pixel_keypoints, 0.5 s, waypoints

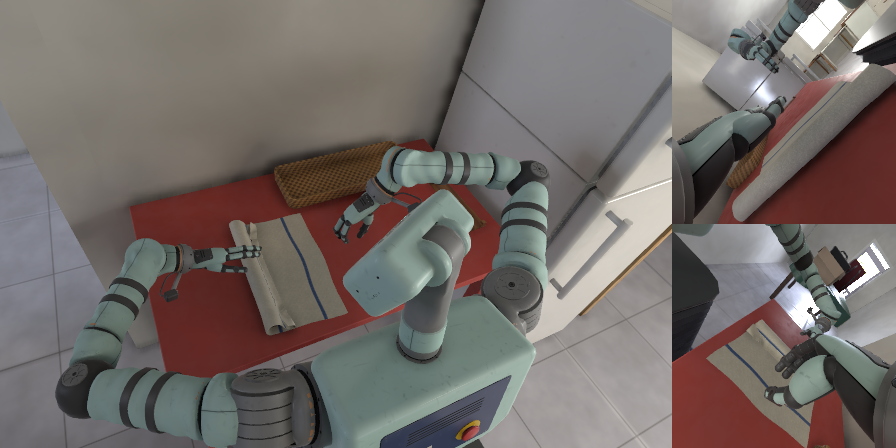R 39 28 1011, -10 66 75, -91 24 -33, 22, tips 13 22 105, 18 57 105, 3 57 105. L -247 112 1058, 35 46 82, -85 52 7, 25, tips 54 -82 65, 22 -117 85, 4 -122 92. Base. Camera 947, 10 -65 -75

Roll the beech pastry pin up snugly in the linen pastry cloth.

R523462500529511504502522496t500484500i500516500m500516500 L368551523388587521406571521t493495498i501496496m500493493 B500500500
